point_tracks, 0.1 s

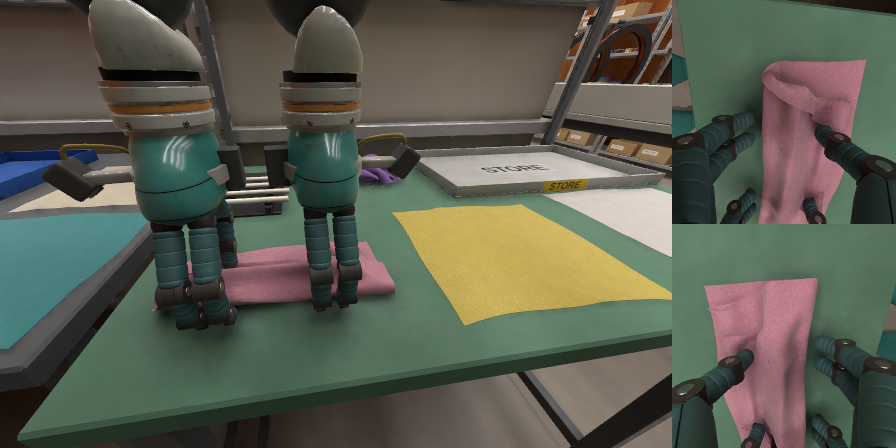R -11 49 263, 0 86 51, 19 50 -84, 59, tips 0 -39 146, 12 38 147, -12 38 147. L -116 59 244, 0 86 51, -20 -50 84, 60, tips 0 39 145, 12 -37 147, -12 -37 146. Base. Head -9 31. Camera 201, 0 -85 -52
0: (321.6, 158.7, 0.201)
1: (319.9, 246.6, 0.296)
2: (331.3, 295.4, 0.229)
3: (0.000, -0.039, 0.146)
4: (0.012, 0.038, 0.147)
5: (-0.012, 0.038, 0.147)
10: (183.0, 165.1, 0.183)
11: (227.8, 256.8, 0.278)
12: (211.7, 313.0, 0.211)
13: (0.000, 0.039, 0.145)
14: (0.012, -0.037, 0.147)
15: (-0.012, -0.037, 0.146)
base: (0.000, 0.000, 0.000)
head: (-0.149, 0.549)

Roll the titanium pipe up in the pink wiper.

0: (322.6, 160.1, 0.198)
1: (320.5, 248.4, 0.293)
2: (332.4, 298.5, 0.226)
10: (180.8, 166.5, 0.181)
11: (226.8, 258.5, 0.276)
12: (210.1, 316.3, 0.208)
13: (0.000, 0.040, 0.145)
14: (0.012, -0.038, 0.147)
15: (-0.012, -0.038, 0.146)
